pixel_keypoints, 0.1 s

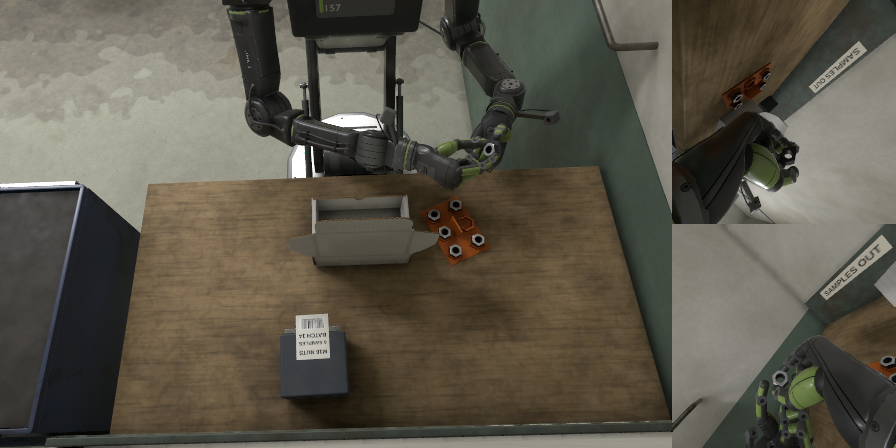R 290 -139 876, 95 -32 6, 31 80 -51, 10, tips 15 30 124, 16 63 125, 6 45 63, -10 42 57, -21 41 51. L 300 -142 885, -38 21 -90, 24 -92 -32, 22, tips 15 -21 124, 15 -73 126, 6 -43 72, -10 -40 64, -22 -40 58. Base. Camera 1774, -4 -39 -92

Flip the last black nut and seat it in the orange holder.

R592420499647385497653397503t501514496i502487496m500500500r500500500l500501499 L661384509661375511654403509t500500500i500501500m500500501r500500502l500500501
